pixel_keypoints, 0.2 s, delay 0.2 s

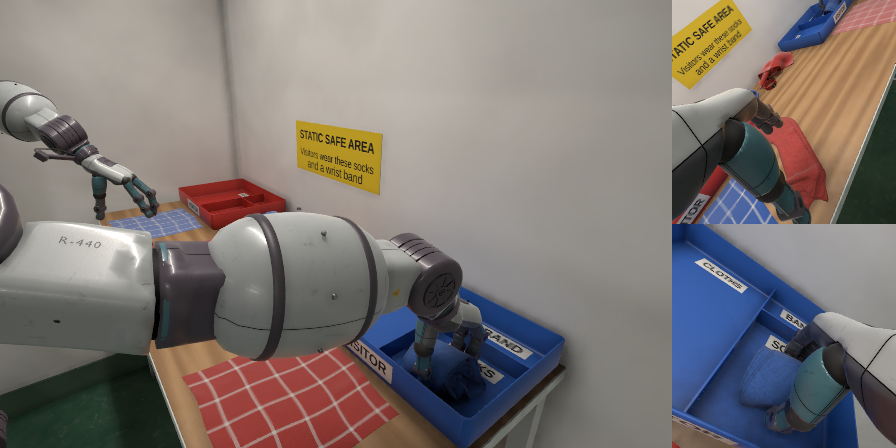R 182 239 619, -1 93 35, 81 -20 55, 73, tips 21 11 153, 30 104 155, 6 104 154. L -595 -31 1030, 7 93 36, -100 7 3, 119, tips 21 14 152, 30 -130 153, 6 -130 154. Base. Camera 477, 1 -93 -36

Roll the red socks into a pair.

R617577469591688472624658470t500500500i500500500m500500500 L277420500t500499500i500500500m500500500 B500500500
